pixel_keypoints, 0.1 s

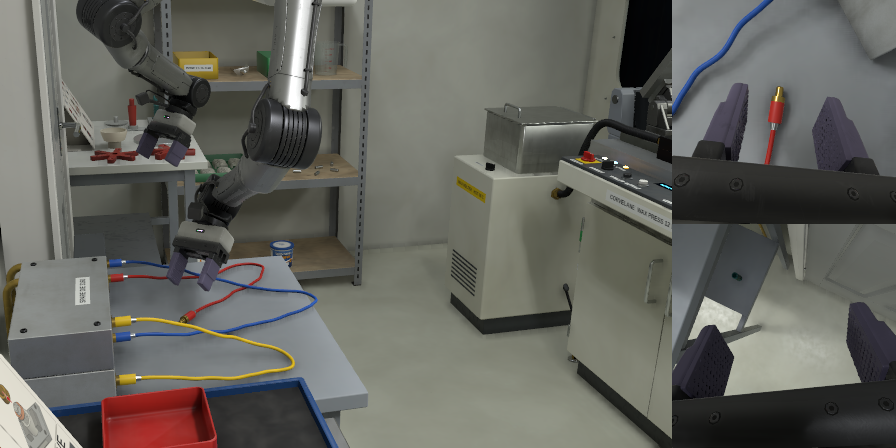R -416 -162 1901, -40 90 -17, -77 -23 59, 94. L -270 101 1496, -28 88 -39, -93 -15 34, 55. Base. Camera 666, 3 -95 -32

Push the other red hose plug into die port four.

R345329500 L377506503344588500364594506 B500500500
